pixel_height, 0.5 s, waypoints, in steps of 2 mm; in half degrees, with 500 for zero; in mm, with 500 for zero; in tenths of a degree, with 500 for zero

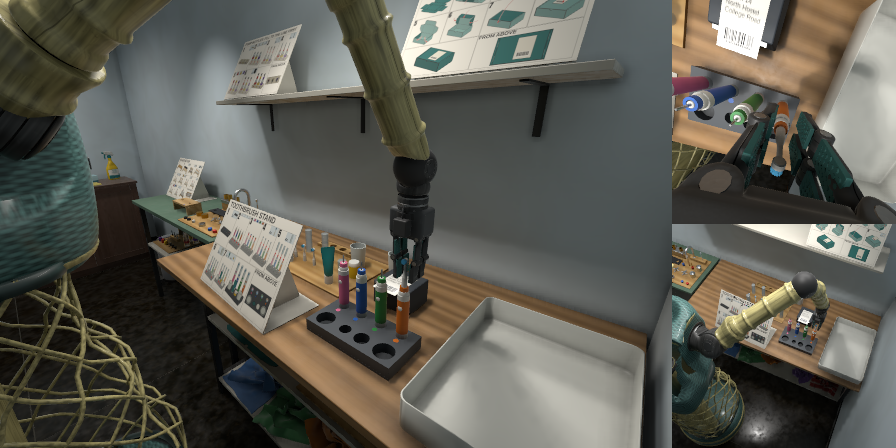R 156 330 640, 0 100 0, 73 0 -68, 26. Base. Camera 1335, -1 32 95, 100 2 0

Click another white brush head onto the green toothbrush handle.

R416253511500501500500 B500500500
